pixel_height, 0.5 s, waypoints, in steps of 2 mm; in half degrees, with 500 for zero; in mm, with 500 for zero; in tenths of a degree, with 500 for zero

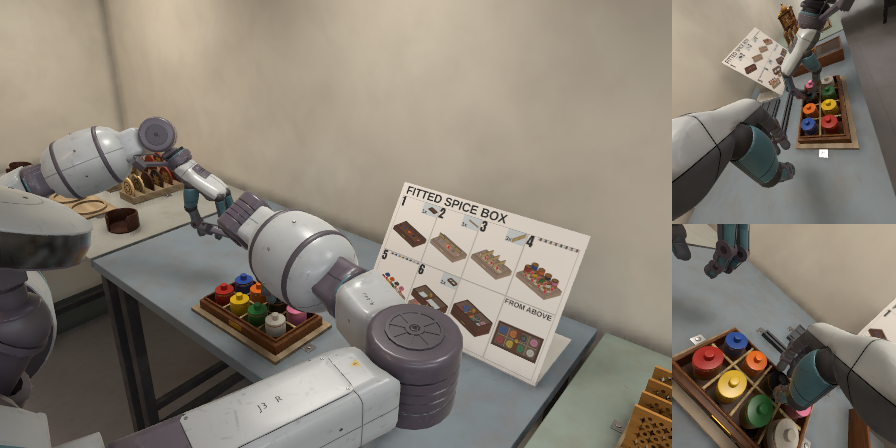R -126 633 993, 0 100 0, 44 0 90, 26, tips 22 37 153, 34 84 154, 9 82 154. L -298 567 1157, 0 100 0, -98 0 20, 25, tips 21 -35 153, 30 -80 155, 6 -80 155. Base. Camera 1511, 0 43 90, 100 -1 0

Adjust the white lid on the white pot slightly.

R273288458500500500499t500499500i500497501m500499500 L210229472500500500499t500500500i500499500m500500500 B500500500
